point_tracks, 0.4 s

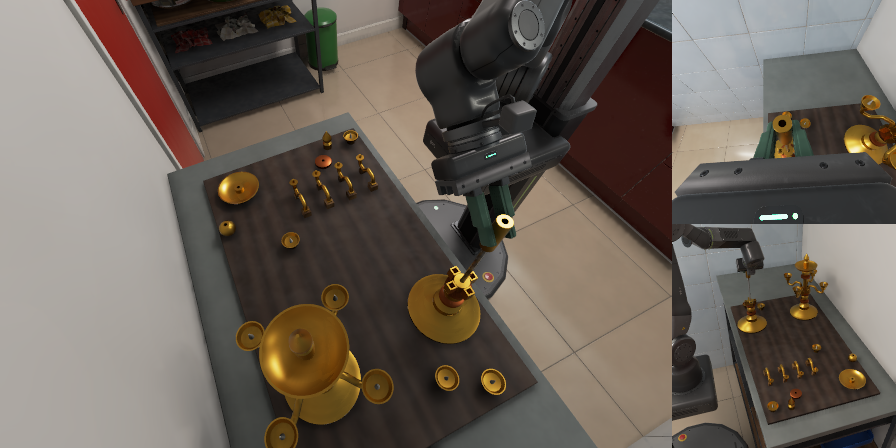R 218 12 446, 32 93 18, -92 35 -18, 21. Base. Camera 1581, -4 -54 -84
0: (474.5, 146.0, 0.424)
1: (508.5, 226.5, 0.449)
2: (483.2, 237.4, 0.442)
base: (0.000, 0.000, 0.000)

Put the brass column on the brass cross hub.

0: (460.1, 179.0, 0.479)
1: (485.6, 251.5, 0.503)
2: (474.3, 256.5, 0.499)
